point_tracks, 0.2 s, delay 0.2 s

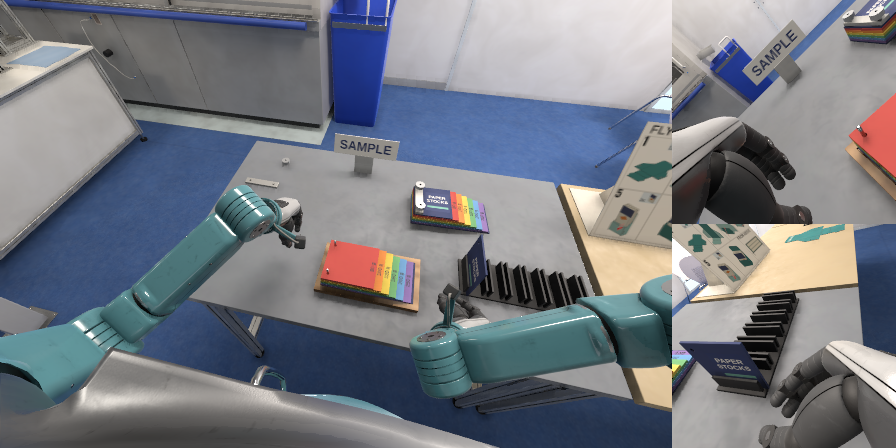R 239 161 574, -2 -26 96, 93 36 12, 20, tips 15 29 124, 21 64 125, 4 64 125. L -103 25 645, 0 61 79, -22 77 -60, 29, tips 15 -25 125, 21 -69 125, 4 -69 126. Base. Camera 636, 0 -61 -79
0: (480.7, 338.9, 0.459)
1: (441.5, 297.2, 0.572)
2: (458.3, 303.4, 0.577)
3: (0.015, 0.029, 0.124)
4: (0.021, 0.064, 0.125)
5: (0.004, 0.064, 0.125)
10: (283.2, 198.8, 0.550)
11: (287.4, 242.4, 0.630)
12: (294.1, 225.5, 0.659)
13: (0.015, -0.025, 0.125)
14: (0.021, -0.069, 0.125)
15: (0.004, -0.069, 0.126)
base: (0.000, 0.000, 0.000)

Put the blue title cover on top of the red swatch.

0: (498.6, 342.1, 0.466)
1: (466.8, 297.3, 0.579)
2: (486.5, 301.5, 0.575)
5: (0.004, 0.065, 0.125)
10: (283.1, 198.6, 0.549)
11: (287.3, 242.2, 0.630)
12: (294.0, 225.4, 0.659)
13: (0.015, -0.024, 0.124)
